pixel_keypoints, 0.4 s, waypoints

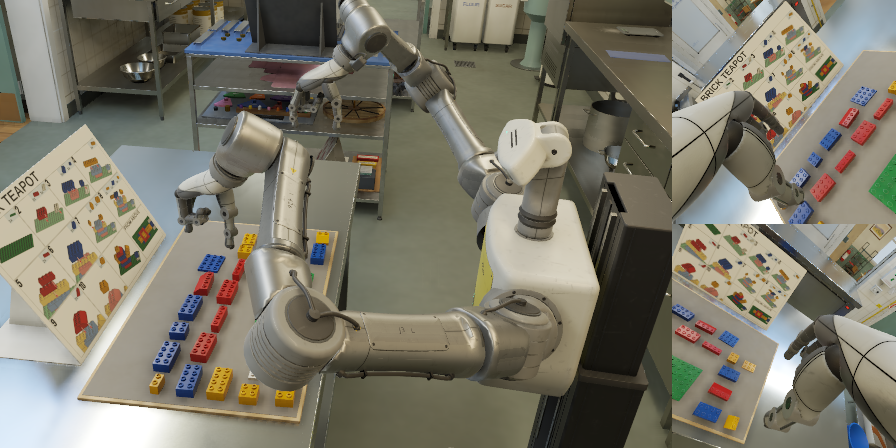R -47 -225 1429, -3 87 50, -98 -11 14, 52, tips 11 3 134, 16 95 135, 7 47 80, -11 44 72. L -227 15 1147, -3 87 50, 88 25 -39, 53, tips 11 -3 134, 17 -97 135, 7 -47 80, -11 -43 71. Base. Camera 1702, 3 -87 -50

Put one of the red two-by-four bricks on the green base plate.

R439288440451372444427369442t503515500i500484500m500500500r500500500 L357474511371573504355549517t501493500i500508500m500500500r500500500 B499499500
